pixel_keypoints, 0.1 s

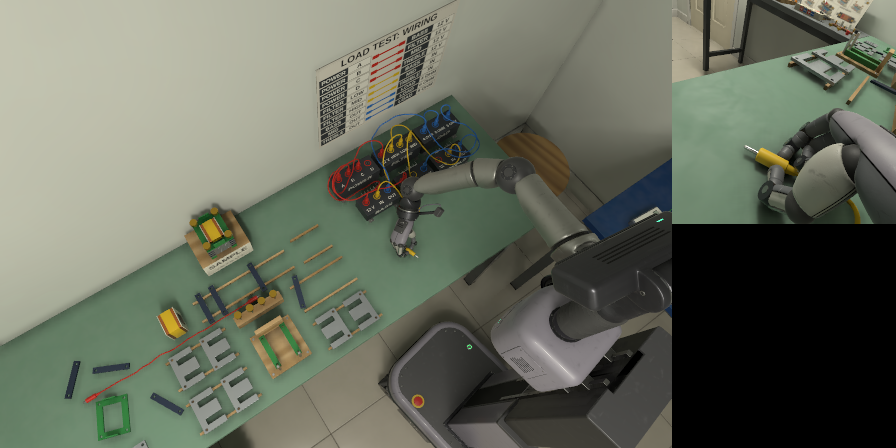R 219 86 1416, 33 67 67, -68 66 -32, 1, tips 15 28 90, 16 47 91, 5 37 60, -8 34 53. Base. Camera 1329, 1 -40 -92

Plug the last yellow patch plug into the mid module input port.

R562501499572538498570543500t500509496i502491495m500500497r500500499 B500500500
